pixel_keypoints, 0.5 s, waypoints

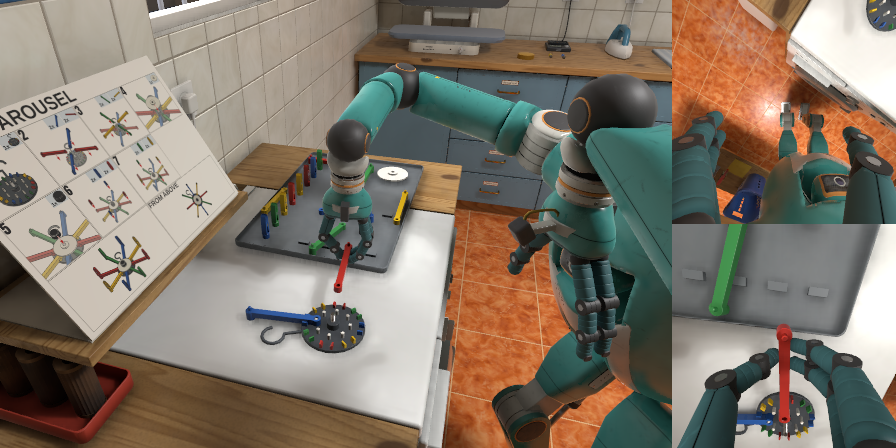R 20 57 912, 0 84 55, 99 7 -11, 7, tips 0 -12 145, 12 13 146, -12 11 146. L 261 93 567, 1 84 54, -26 -52 82, 126, tips 0 75 145, 12 -74 147, -12 -74 147. Base. Camera 589, -1 -84 -54

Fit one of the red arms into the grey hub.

R511482480504561481515563480t500513494i500490496m500488495 L739486500678559500755677500 B500500500
